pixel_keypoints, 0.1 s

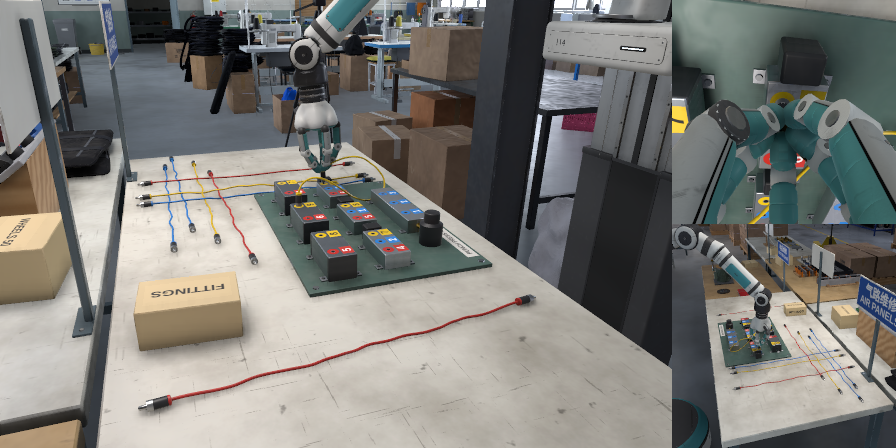R -33 -139 1241, 12 94 33, 88 5 -48, 3, tips 0 -11 148, 12 -5 148, 6 6 145, -5 7 145, -12 -4 148. Base. Camera 437, 0 -92 -39

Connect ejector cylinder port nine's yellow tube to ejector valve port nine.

R479342503484418502489418504t500501500i498502499m493498498r507499498l502501499 B500500500
